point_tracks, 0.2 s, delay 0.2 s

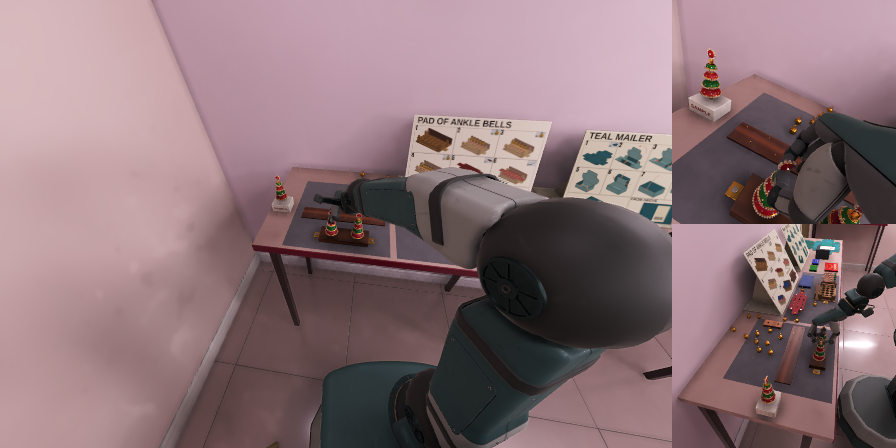R -16 -21 707, -37 61 70, 14 -71 69, 0, tips 17 36 105, 19 54 107, 7 44 67. Base. Camera 580, 0 -70 -71
0: (345.1, 189.2, 0.623)
1: (329.3, 218.5, 0.700)
2: (330.3, 214.2, 0.714)
3: (0.017, 0.036, 0.105)
4: (0.019, 0.054, 0.107)
5: (0.007, 0.044, 0.067)
base: (0.000, 0.000, 0.000)

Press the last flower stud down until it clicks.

0: (345.1, 189.8, 0.625)
1: (329.3, 219.2, 0.701)
2: (330.3, 214.9, 0.715)
3: (0.019, 0.049, 0.099)
4: (0.021, 0.042, 0.100)
5: (0.007, 0.045, 0.063)
